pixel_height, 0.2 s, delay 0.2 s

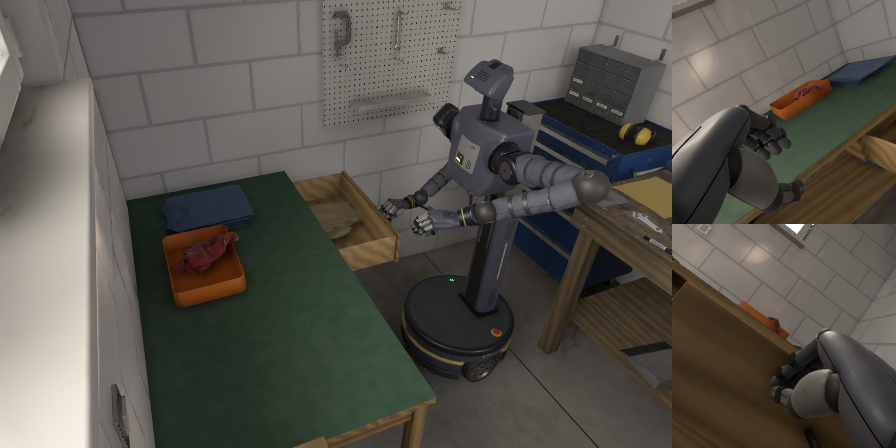R 234 1239 1789, -66 61 -44, -51 -79 -34, 0, tips 15 41 124, 21 51 126, 4 47 123, -12 49 121, -27 53 109. L 302 964 1332, -51 84 21, 86 50 8, 39, tips 15 -20 124, 21 -73 125, 4 -74 125, -12 -74 122, -27 -76 109. Base. Camera 1333, 0 58 82, 100 -1 0

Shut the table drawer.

R373223090498503503500t500503499i500497499m500502501r500501501l500500500 L421229369500500500501t500501500i500500500m500500500l500500500 B500500500
